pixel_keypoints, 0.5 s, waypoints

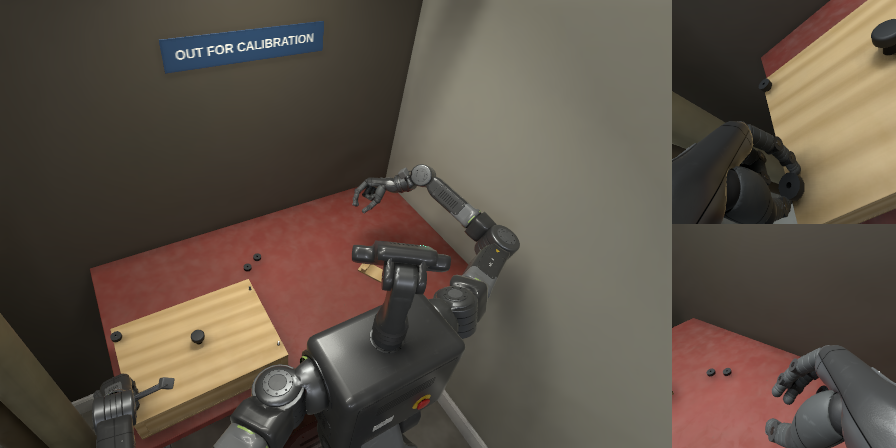R 82 -59 1416, -57 79 21, -68 -60 41, 22, tips 15 28 125, 24 66 125, 6 66 126, -10 41 66, -21 39 60. L -486 428 1028, -9 71 70, 56 61 -55, 5, tips 2 -33 124, 28 -60 125, 7 -45 69, -10 -42 62, -22 -41 55. Base. Camera 2026, 9 -71 -69

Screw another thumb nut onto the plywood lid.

R546427500528476501520467499t500500499i500500500m500500499r500500499l501500499 L283733500299775498295758502t501507500i498495500m500500499r500500500l500500500 B500500500
